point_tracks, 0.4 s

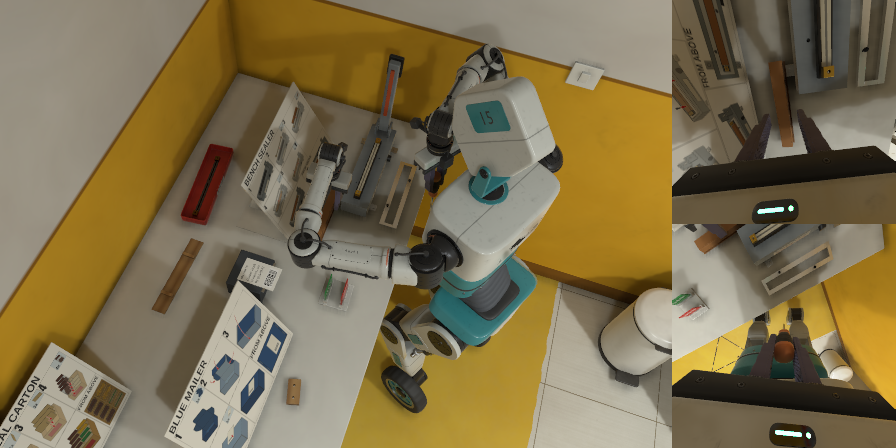R 279 -115 1798, 6 52 85, 81 -52 26, 29. L -26 -68 2007, -4 49 87, 95 29 -12, 49. Base. Camera 1788, 4 -50 -87
0: (436.6, 156.7, 1.696)
1: (426.6, 186.7, 1.792)
2: (439.8, 178.1, 1.804)
10: (327.9, 180.8, 1.903)
11: (337.2, 204.8, 2.003)
12: (316.6, 198.6, 2.011)
base: (0.000, 0.000, 0.000)

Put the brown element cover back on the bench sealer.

0: (436.7, 156.5, 1.696)
1: (430.6, 184.0, 1.796)
2: (436.1, 180.4, 1.801)
10: (330.1, 179.3, 1.911)
11: (339.2, 203.5, 2.010)
12: (318.6, 197.3, 2.019)
